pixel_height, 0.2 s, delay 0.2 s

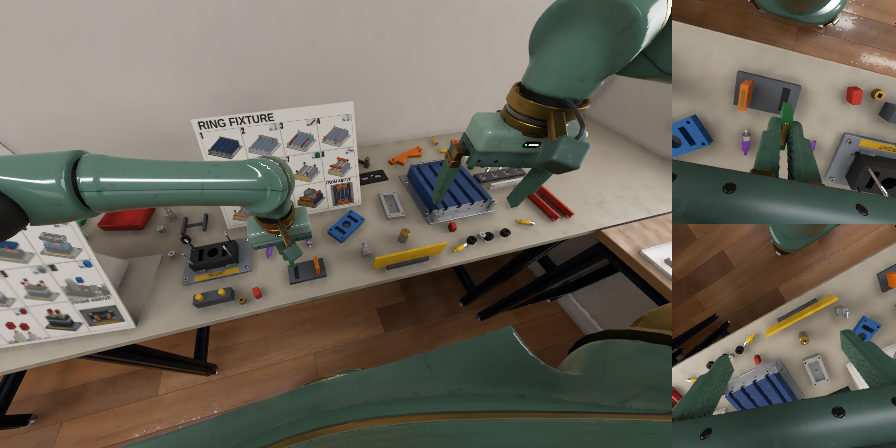R 221 253 247, 0 100 0, -100 0 4, 110. L -104 439 252, 2 100 0, -97 2 -24, 9. Base. Camera 550, 0 80 61, 100 0 0

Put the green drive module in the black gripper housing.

R476195297 L257237161499500500491
